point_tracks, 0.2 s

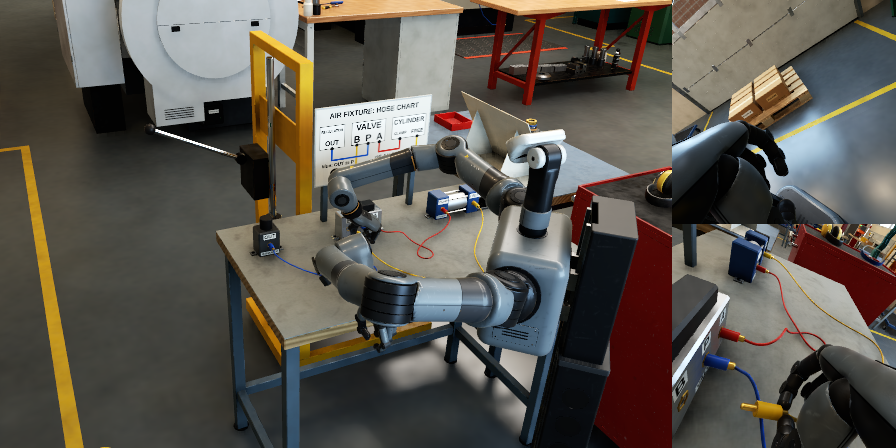R 86 54 2063, -15 77 62, 98 5 18, 0, tips 17 35 107, 25 53 109, 6 45 64, -14 43 57. L 86 278 1532, -6 88 47, -66 -39 64, 13, tips 17 -26 108, 26 -67 109, 6 -43 75, -13 -40 67. Base. Camera 1070, 3 -88 -48
0: (369.4, 210.2, 1.989)
1: (359.3, 240.0, 2.062)
2: (365.6, 240.3, 2.065)
3: (0.017, 0.035, 0.107)
4: (0.025, 0.053, 0.109)
5: (0.006, 0.045, 0.064)
6: (-0.014, 0.043, 0.057)
10: (376.9, 300.1, 1.476)
11: (367.2, 339.1, 1.543)
12: (377.0, 346.2, 1.522)
13: (0.017, -0.026, 0.108)
14: (0.026, -0.067, 0.109)
15: (0.006, -0.043, 0.075)
16: (-0.013, -0.040, 0.067)
base: (0.000, 0.000, 0.000)

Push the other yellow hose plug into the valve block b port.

0: (364.2, 208.5, 2.010)
1: (356.2, 239.8, 2.078)
2: (362.4, 240.1, 2.080)
3: (0.019, 0.041, 0.104)
4: (0.025, 0.047, 0.105)
6: (-0.013, 0.043, 0.057)
10: (376.8, 300.1, 1.476)
11: (367.1, 339.1, 1.543)
12: (376.9, 346.2, 1.522)
15: (0.006, -0.044, 0.074)
16: (-0.013, -0.041, 0.066)
